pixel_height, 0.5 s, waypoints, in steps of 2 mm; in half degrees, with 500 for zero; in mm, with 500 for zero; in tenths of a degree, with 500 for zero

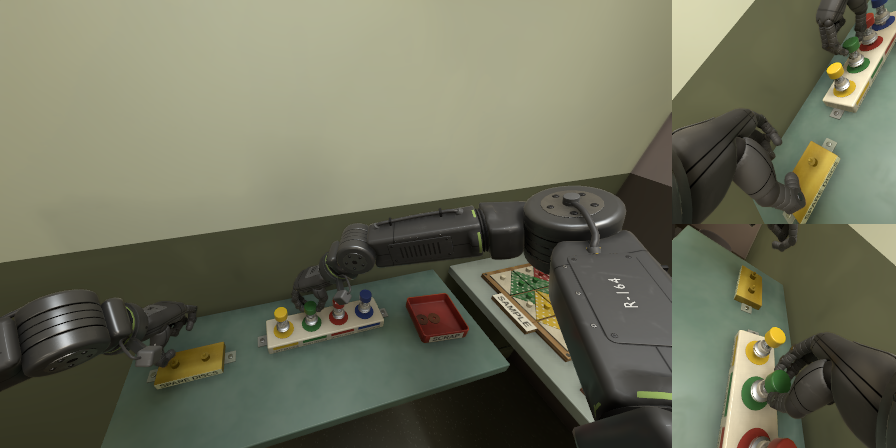R -54 480 380, 2 100 0, -96 2 28, 20, tips 12 23 104, 20 57 105, 5 55 105, -8 34 48, -18 33 44. L -272 439 269, 0 100 0, -14 0 -99, 24, tips 13 -14 91, 14 -65 92, 5 -37 62, -8 -34 55, -18 -32 50. Base. Camera 1324, 0 56 83, 100 0 0

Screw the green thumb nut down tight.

R309306422501613502485t502519493i498490497m500490496r499501499l500501499 L181341443500500500501t500500500i500500500m500500500r500500500l500500499 B500500500
